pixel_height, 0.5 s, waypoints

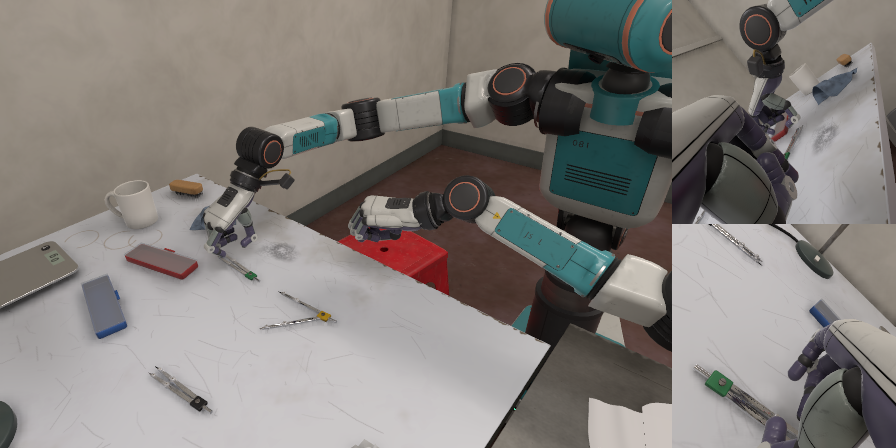R -237 518 718, -4 100 -4, -68 -6 -73, 19, tips 17 22 105, 17 74 105, 6 36 87, -9 31 78, -19 32 71. L 24 474 683, -46 87 17, 84 48 -25, 0, tips 22 -45 80, 18 -49 119, 6 -36 87, -9 -32 78, -20 -32 71. Camera 555, -3 54 84, 100 6 0

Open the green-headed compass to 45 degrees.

R236259022504499496495t500503499i500497500m500500500r500500500l502500500 L361238082t500500501i500500500m500500500r500500500l501500500
